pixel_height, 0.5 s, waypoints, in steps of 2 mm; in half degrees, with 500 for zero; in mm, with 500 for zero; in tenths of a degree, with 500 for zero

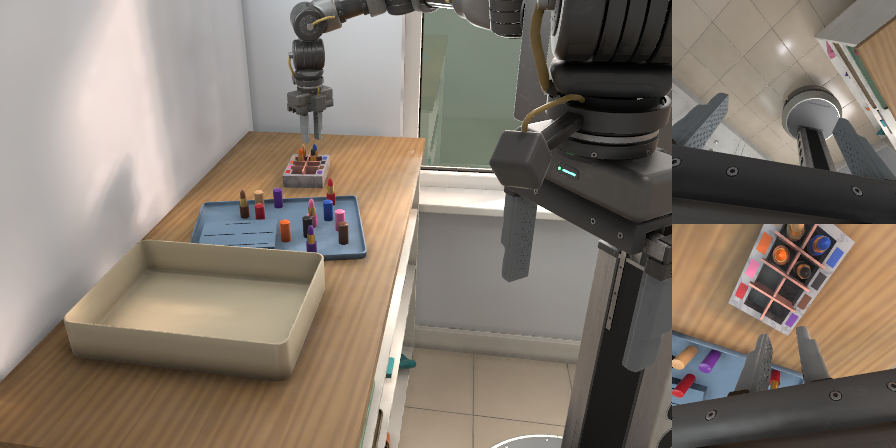R -77 528 1517, -1 100 0, 78 0 62, 27. L 162 259 370, 0 100 0, -43 0 90, 110. Base. Camera 1519, -1 46 89, 100 3 0

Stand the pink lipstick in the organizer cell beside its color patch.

R309167495499500500500 L570302630 B500500500
